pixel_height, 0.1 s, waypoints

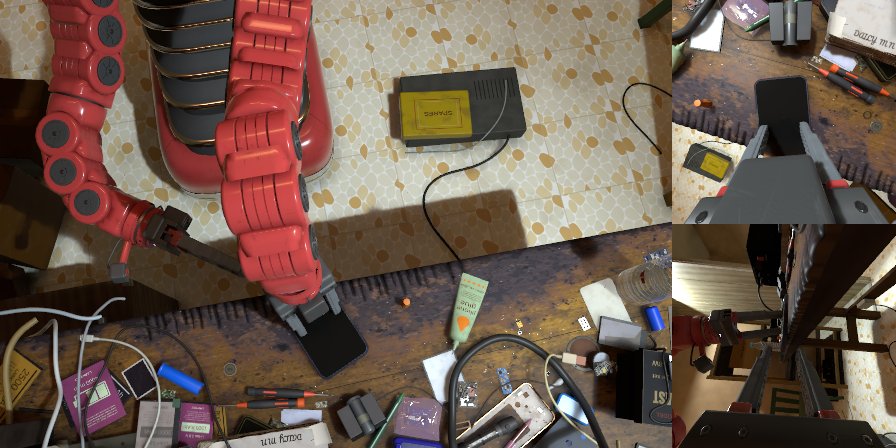R -146 883 154, 91 1 -41, 0 100 1, 34. L -27 864 79, 15 96 -23, -84 0 -55, 46. Camera 888, 0 97 24, 100 0 0

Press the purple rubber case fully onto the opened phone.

R236266006499500499500 L316316021501501499500
